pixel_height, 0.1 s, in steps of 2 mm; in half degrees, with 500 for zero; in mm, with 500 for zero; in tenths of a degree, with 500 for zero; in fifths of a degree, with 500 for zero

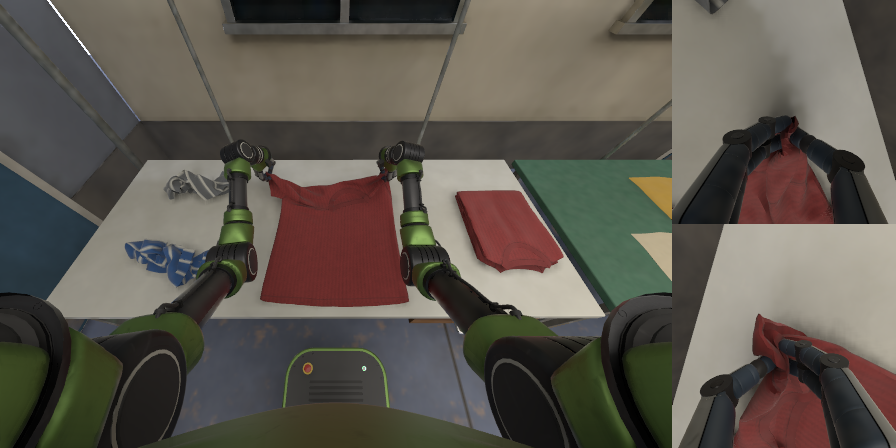R 203 647 693, 8 96 28, 52 20 -83, 0, tips 0 -12 143, 12 3 146, -12 3 145. L -282 647 694, -7 96 28, 53 -21 82, 0, tips 0 11 144, 12 0 147, -12 -3 146. Base. Head 0 55. Camera 1523, 0 82 57, 100 0 0

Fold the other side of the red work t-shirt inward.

R384175438500500500500t500527484i500475485m500479488 L267174438t500470481i500526484m500523486 B528499499 E500499
